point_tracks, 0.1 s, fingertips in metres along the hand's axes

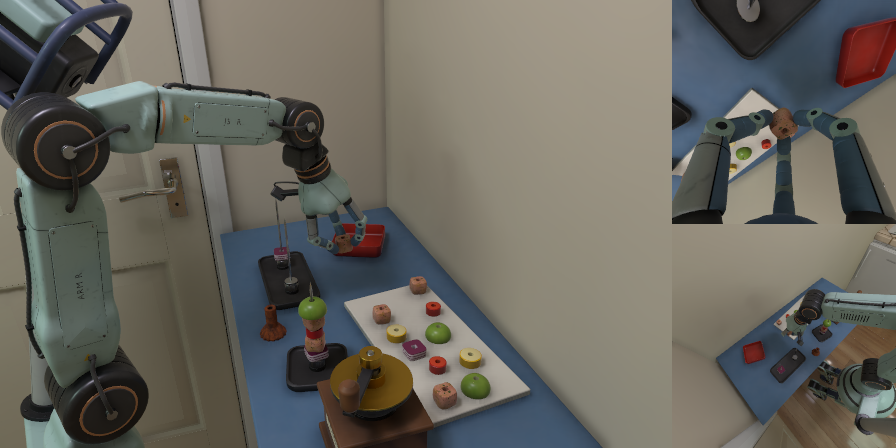R 12 28 1023, 32 75 58, 72 -59 37, 28, tips 0 -23 147, 19 10 146, -19 11 147. Base. Camera 605, -5 -90 -44
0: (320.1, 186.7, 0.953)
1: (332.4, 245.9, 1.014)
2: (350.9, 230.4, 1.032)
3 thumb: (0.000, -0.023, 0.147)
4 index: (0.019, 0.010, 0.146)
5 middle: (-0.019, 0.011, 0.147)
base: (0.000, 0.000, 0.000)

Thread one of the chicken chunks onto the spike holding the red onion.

0: (300.2, 166.0, 0.970)
1: (314.9, 222.7, 1.035)
2: (327.3, 212.6, 1.048)
3 thumb: (0.000, -0.018, 0.145)
4 index: (0.014, 0.008, 0.144)
5 middle: (-0.013, 0.005, 0.144)
